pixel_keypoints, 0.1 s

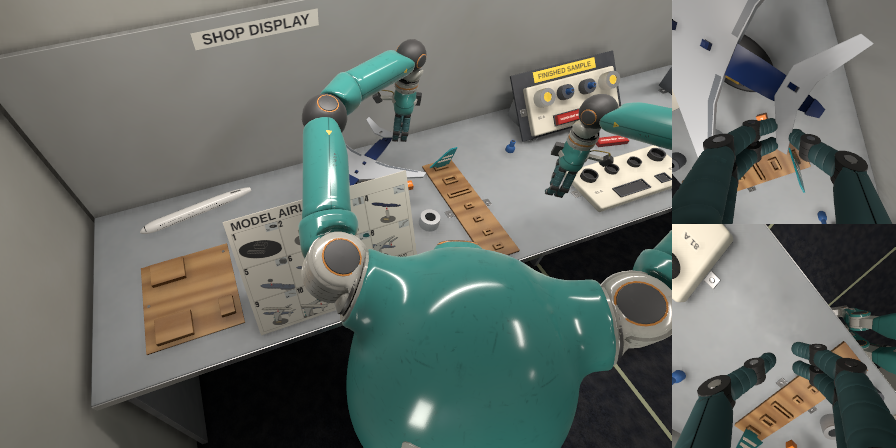R 566 -98 1051, 3 60 80, -35 75 -56, 17, tips 0 -17 145, 12 16 147, -12 17 146. L 180 -256 1146, 1 61 79, 12 -78 61, 10, tips 0 13 144, 12 -14 146, -12 -13 146. Base. Camera 930, -3 -60 -80

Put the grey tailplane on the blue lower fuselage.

R736391500716433502715452498t500500500i500500500m500500500 L573312511567361508568368513t500469481i500531483m500527485 B500500500
